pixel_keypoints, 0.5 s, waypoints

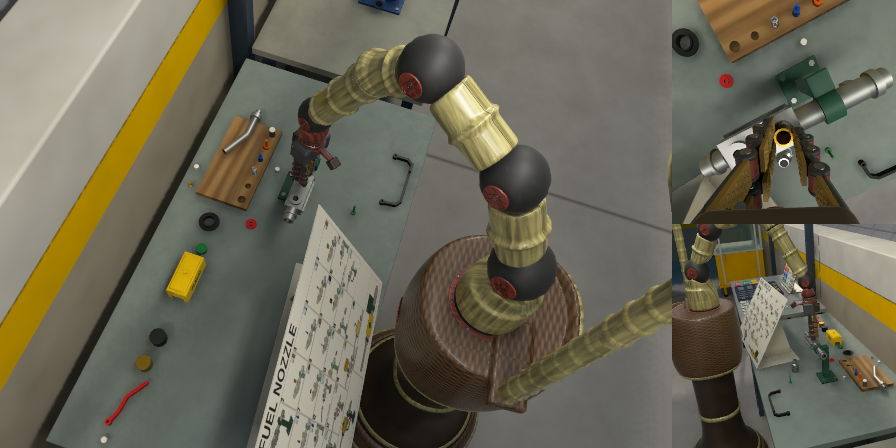R -84 -133 1569, -14 40 90, 67 -63 39, 20. Base. Camera 1556, 9 -45 -89

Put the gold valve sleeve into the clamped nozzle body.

R472392504464432504472421502 B500500500
